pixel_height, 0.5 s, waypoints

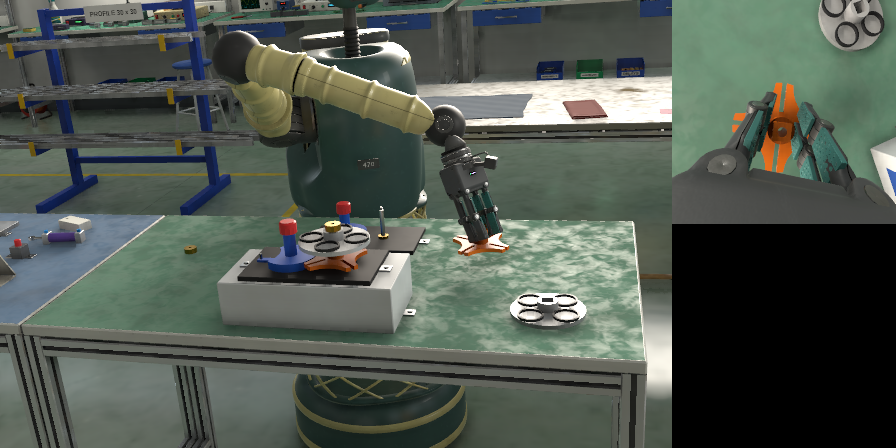R 250 640 1646, 27 90 -34, -79 0 -62, 31. Base. Camera 721, -3 34 94, 100 9 0

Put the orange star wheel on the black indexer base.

R405190137501526501491 B500500500
